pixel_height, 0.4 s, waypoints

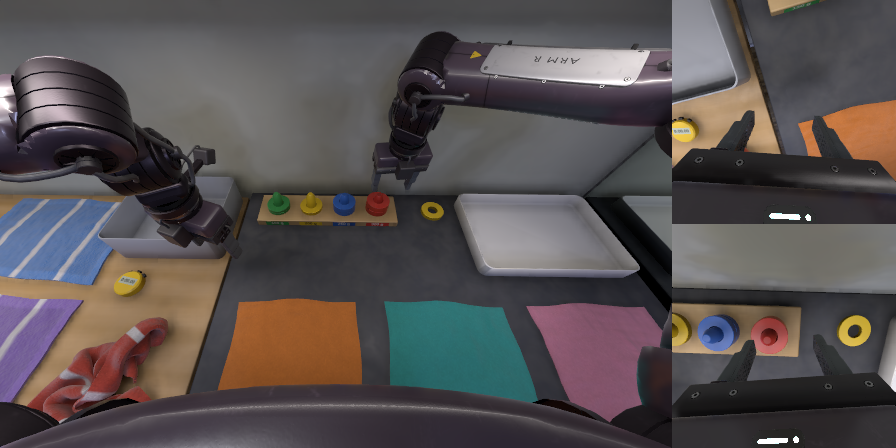R 136 417 443, -2 98 18, 99 0 10, 72. L -225 392 252, 3 100 9, 94 0 -34, 73. Base. Head 0 52. Camera 523, 0 79 61, 100 0 0

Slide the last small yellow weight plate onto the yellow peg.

R439186098500505499500 L217244132500500500500 B500500500 E499500
